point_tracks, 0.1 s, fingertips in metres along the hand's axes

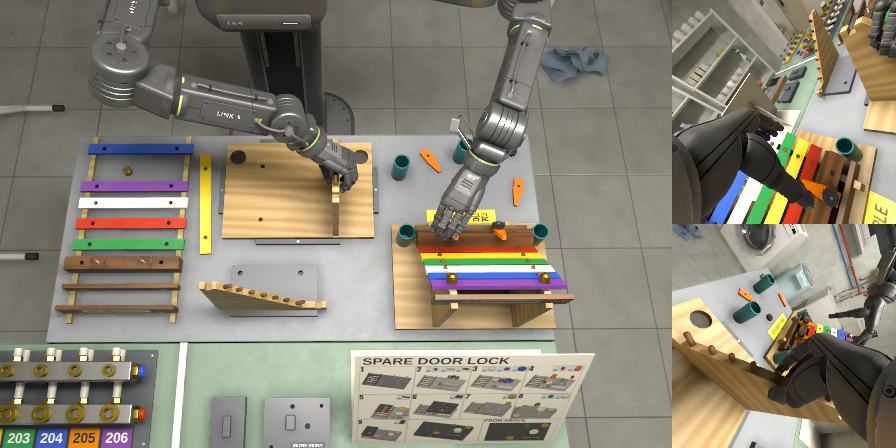R 4 -93 1188, -2 61 79, 100 2 1, 15, tips 12 21 105, 17 49 106, 0 50 105, -11 49 103, -24 48 93. L 218 -25 1110, -1 43 90, 56 -75 36, 81, tips 13 10 103, 18 -89 104, 3 -90 105, -11 -90 102, -24 -88 86. Base. Camera 1246, 0 -34 -94
0: (338.3, 136.2, 1.092)
1: (328.3, 178.1, 1.187)
2: (345.4, 178.4, 1.188)
3 thumb: (0.012, 0.021, 0.105)
4 index: (0.017, 0.049, 0.106)
5 middle: (0.000, 0.050, 0.105)
6 ring: (-0.011, 0.049, 0.103)
7 little: (-0.024, 0.048, 0.093)
10: (460.0, 179.0, 1.002)
11: (459.9, 191.0, 1.129)
12: (434.6, 229.4, 1.092)
13 thumb: (0.013, 0.010, 0.103)
14 index: (0.018, -0.089, 0.104)
15 middle: (0.003, -0.090, 0.105)
16 ring: (-0.011, -0.090, 0.102)
17 little: (-0.024, -0.088, 0.086)
base: (0.000, 0.000, 0.000)

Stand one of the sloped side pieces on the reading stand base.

0: (336.8, 119.3, 1.062)
1: (322.5, 163.3, 1.158)
2: (348.6, 164.1, 1.158)
3 thumb: (0.012, 0.014, 0.104)
4 index: (0.017, 0.062, 0.106)
5 middle: (0.001, 0.061, 0.105)
6 ring: (-0.011, 0.060, 0.103)
7 little: (-0.023, 0.063, 0.092)
10: (460.1, 178.6, 1.002)
11: (459.9, 190.7, 1.129)
12: (434.7, 229.1, 1.092)
